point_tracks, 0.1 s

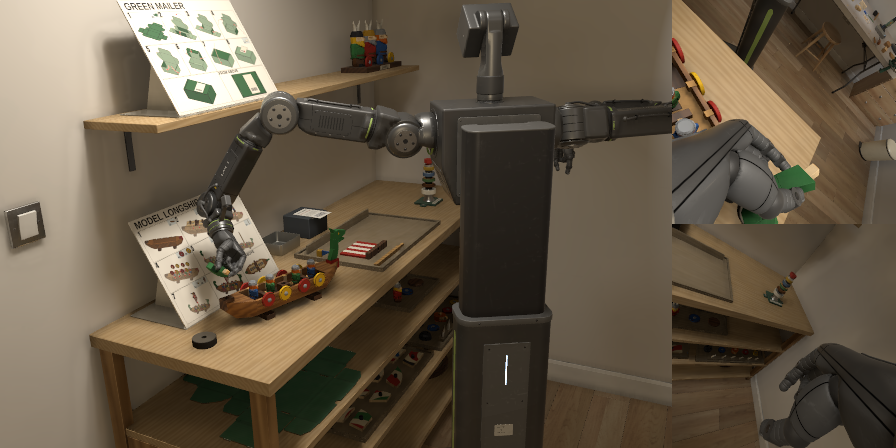R 697 -169 2015, 5 95 30, -31 -28 91, 21, tips 13 16 105, 13 62 105, 5 37 62, -8 34 55, -18 33 50. L -261 109 1540, -20 59 -78, -77 -59 -24, 10, tips 13 -24 104, 13 -54 105, 5 -38 54, -8 -35 48, -18 -35 43. Base. Camera 1574, -4 -95 -30
0: (563.9, 129.2, 1.978)
1: (565.8, 169.4, 1.996)
2: (557.4, 166.7, 2.033)
3: (0.013, 0.016, 0.105)
4: (0.013, 0.062, 0.105)
5: (0.005, 0.037, 0.062)
6: (-0.008, 0.034, 0.055)
7: (-0.018, 0.033, 0.050)
10: (240.0, 238.4, 1.634)
11: (218.8, 265.7, 1.536)
12: (229.0, 272.9, 1.543)
13: (0.013, -0.024, 0.104)
14: (0.013, -0.054, 0.105)
15: (0.005, -0.038, 0.054)
16: (-0.008, -0.035, 0.048)
17: (-0.018, -0.035, 0.043)
base: (0.000, 0.000, 0.000)

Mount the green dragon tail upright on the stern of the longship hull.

6: (-0.008, 0.034, 0.056)
10: (232.9, 242.4, 1.650)
11: (221.9, 263.0, 1.539)
12: (226.7, 269.4, 1.546)
13: (0.014, -0.031, 0.103)
14: (0.014, -0.046, 0.103)
15: (0.005, -0.037, 0.054)
16: (-0.009, -0.035, 0.048)
17: (-0.018, -0.034, 0.044)
